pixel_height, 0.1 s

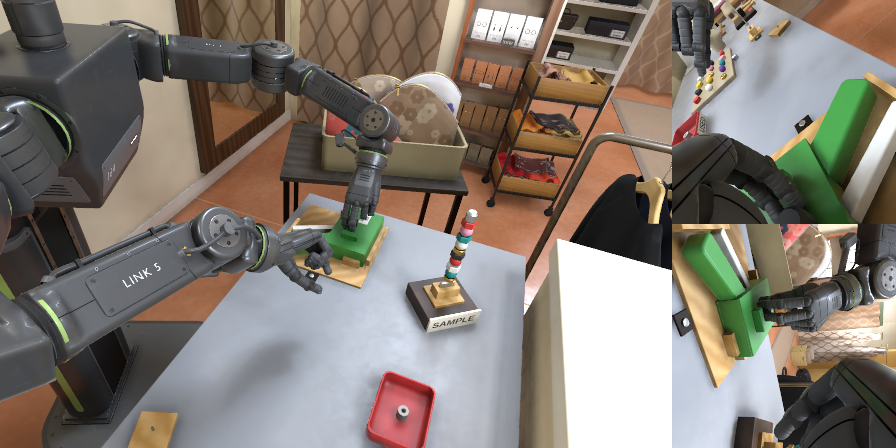R 13 467 445, 64 75 -14, 36 -14 92, 13, tips 12 21 105, 13 58 106, 6 36 62, -8 34 55, -18 33 50. L 75 529 673, 0 100 0, 27 0 96, 21, tips 13 -22 105, 21 -55 106, 5 -56 105, -9 -36 47, -18 -35 43. Base. Camera 585, 5 63 78, 100 -8 0

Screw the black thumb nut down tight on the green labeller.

R320277118500500500499t500500500i500500500m500500500r500500500l500500500 L351219057500443500503t501501500i500499500m500498500r500501501l500500500
